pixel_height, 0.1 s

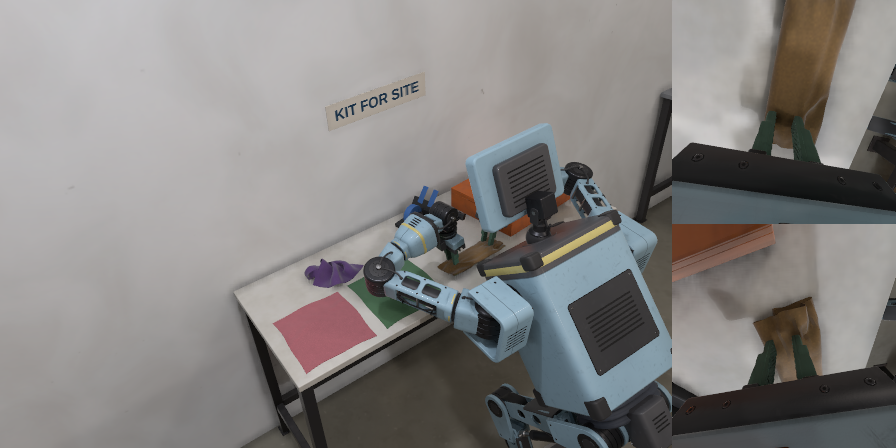R 394 1185 1521, -16 98 -10, 53 0 -85, 23. L 253 1182 1433, 15 98 10, 51 1 -86, 23. Base. Camera 1213, -7 56 82, 99 13 0

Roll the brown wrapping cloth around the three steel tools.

R486239028 L451258031
